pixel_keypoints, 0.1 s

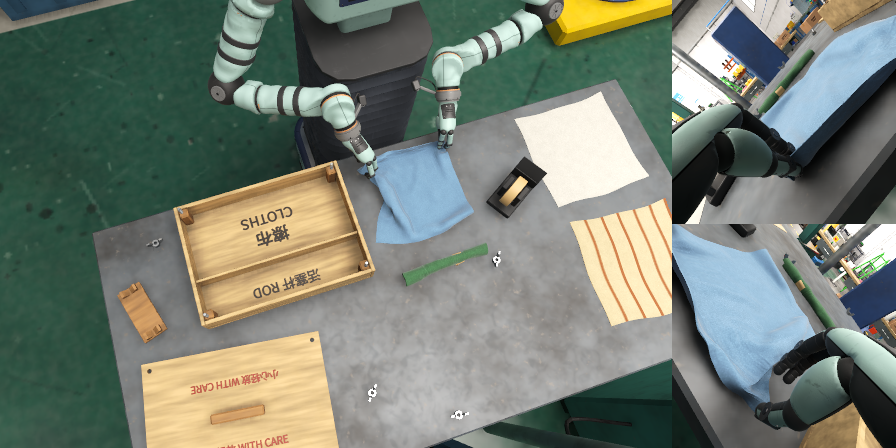R 74 -152 1318, 4 36 93, 59 74 -31, 32, tips 13 17 105, 18 61 105, 3 62 105. L 282 -213 1355, 3 62 79, -10 -78 62, 0, tips 12 -36 106, 19 -43 106, 2 -41 106. Base. Camera 2091, 1 -31 -95

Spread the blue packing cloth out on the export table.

R528372487520394490532420488t500500499m500500500 L610326500t502486496i498512496m501505498 B500500500
